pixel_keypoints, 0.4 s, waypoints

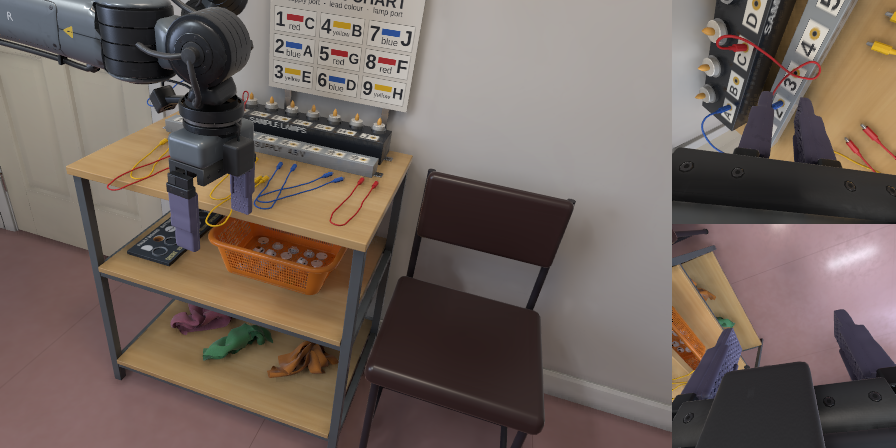R -149 -5 617, -9 85 52, -45 43 -78, 94. L -294 -350 1268, 1 47 88, -11 88 -47, 24. Base. Camera 564, 9 -85 -52

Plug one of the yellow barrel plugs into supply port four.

R377356500 L368280472391334478386316476 B500500500
